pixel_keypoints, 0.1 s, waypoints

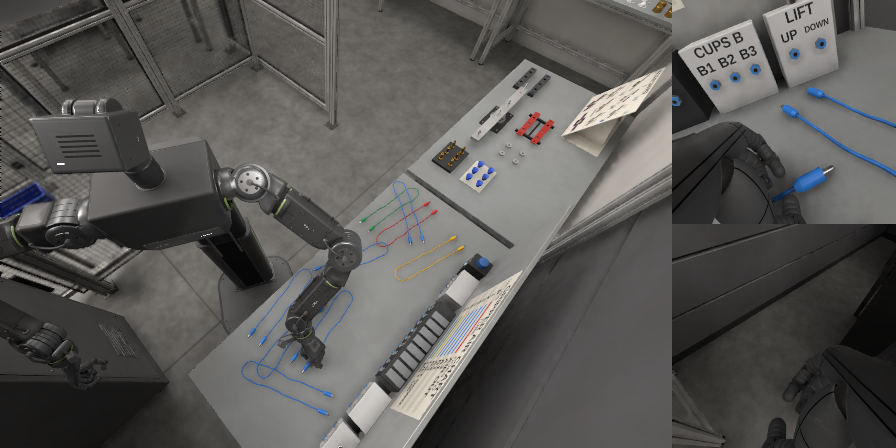R -690 443 902, 49 30 82, -38 92 -11, 9, tips 14 24 91, 14 55 92, 5 36 62, -8 34 56, -18 33 50. L -90 476 1047, -22 69 69, -82 -52 25, 10, tips 14 -23 90, 15 -55 91, 5 -37 62, -8 -34 56, -18 -32 50. Base. Camera 1160, 2 -46 -89

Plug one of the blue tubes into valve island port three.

R220727500272713500267727500t500500500i500500500m500500500r500499500l500500500 L479682502471701501476706504t500500500i500500500m499500500r500500500l500500500 B500500499
